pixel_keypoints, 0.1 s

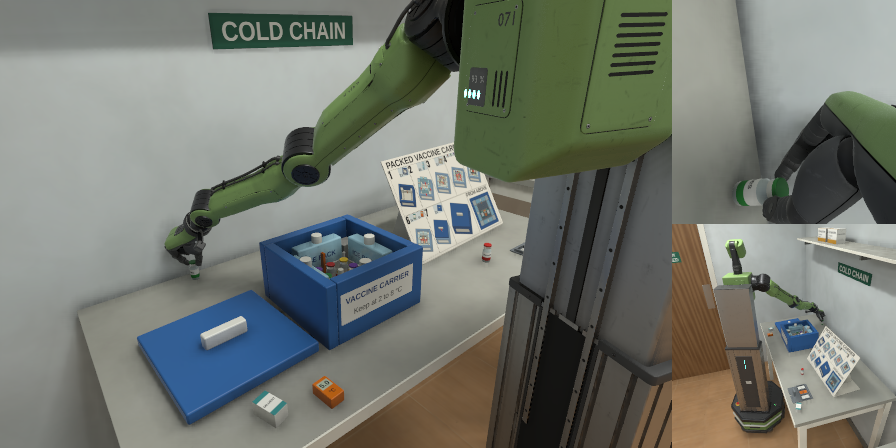R -378 98 1082, 8 65 76, -99 -4 14, 8, tips 15 29 125, 16 60 126, 7 43 72, -10 41 64. Base. Camera 548, -4 -92 -39

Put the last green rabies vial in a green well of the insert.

R338511500358555500351554499t501514496i502487496m500500497r500500497 B500500500
